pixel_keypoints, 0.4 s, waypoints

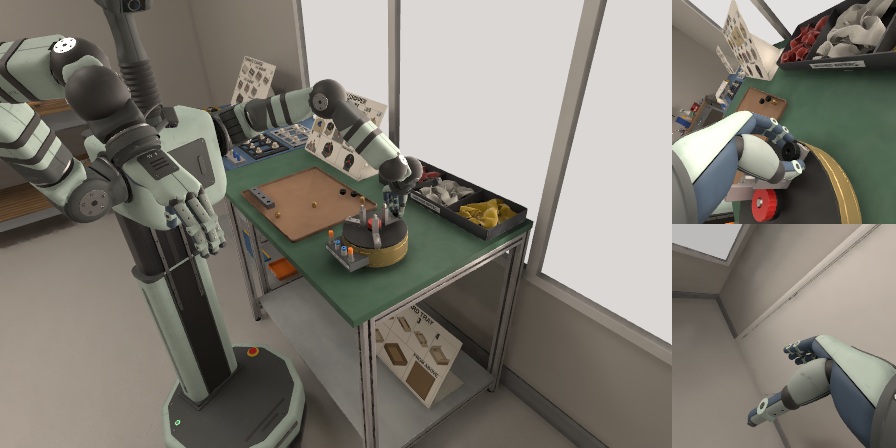R -192 11 571, 7 84 54, 81 27 -53, 81, tips 13 -10 103, 18 89 104, 3 89 105, -11 90 102. L 179 -37 1240, 8 84 54, 30 49 -82, 26, tips 12 -20 104, 20 -58 105, 5 -59 106, -9 -34 55. Base. Camera 762, -7 -84 -54

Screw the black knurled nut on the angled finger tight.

R332385501335494501382526501 L560424500560482508558476494t501490498i500506499m500508498r500500499 B500500500
